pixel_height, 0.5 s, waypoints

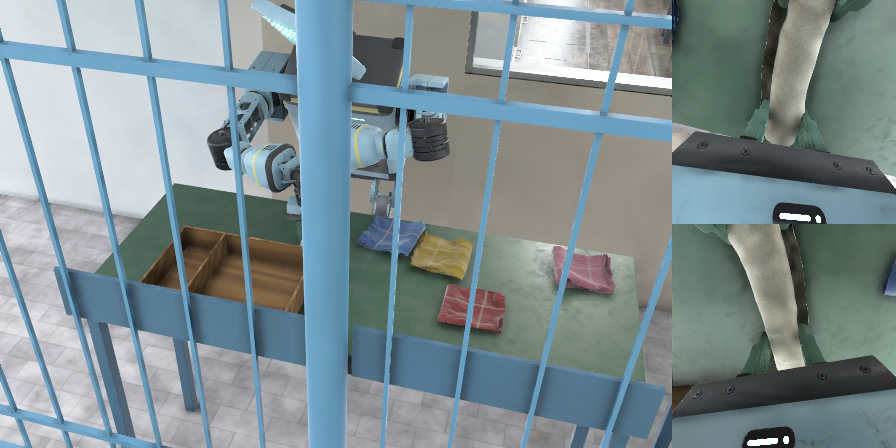R -69 1146 1562, 0 100 3, 99 0 -16, 37. L -50 1147 1676, -3 99 -10, -99 -1 17, 37. Base. Camera 1170, 0 58 82, 100 0 0

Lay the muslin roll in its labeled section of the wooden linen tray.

R309238020501500500490 L317215020500500500490 B500500501
